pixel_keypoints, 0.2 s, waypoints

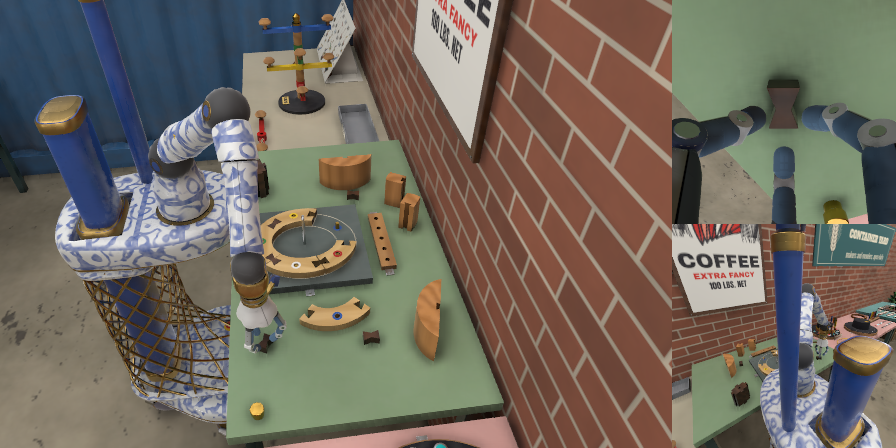R -178 275 1228, 1 74 67, 61 53 -59, 33, tips 0 -24 147, 21 12 146, -21 12 146. Base. Camera 1068, -2 -74 -67

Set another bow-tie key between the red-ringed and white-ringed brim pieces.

R421631515420664515433689511t500500500i500500500m500500500 B499500500
